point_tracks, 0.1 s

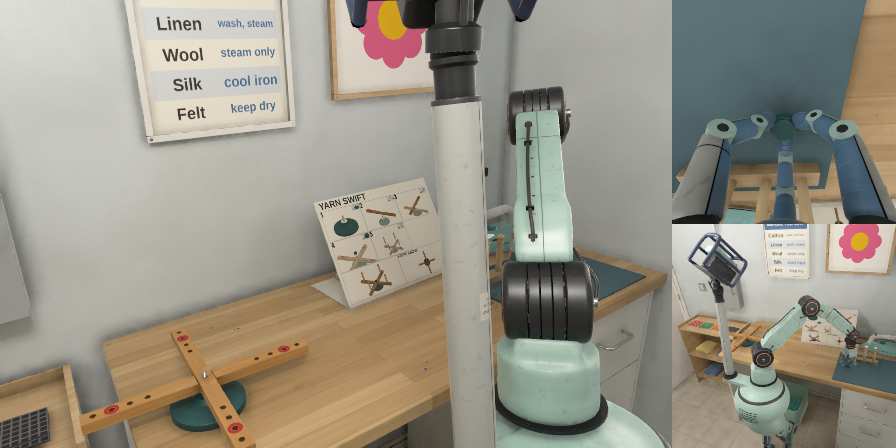R 509 158 1293, 4 95 32, -100 4 1, 21, tips 0 -19 146, 16 10 145, -15 11 146. Base. Camera 618, -4 -95 -31
0: (528.9, 239.9, 1.255)
1: (532.7, 281.6, 1.293)
2: (517.4, 282.2, 1.293)
3: (0.000, -0.019, 0.146)
4: (0.016, 0.010, 0.145)
5: (-0.015, 0.011, 0.146)
base: (0.000, 0.000, 0.000)

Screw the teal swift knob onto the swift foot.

0: (529.5, 232.8, 1.249)
1: (533.4, 274.9, 1.287)
2: (517.9, 275.5, 1.287)
3: (0.000, 0.012, 0.127)
4: (-0.019, -0.011, 0.116)
5: (0.019, -0.013, 0.115)
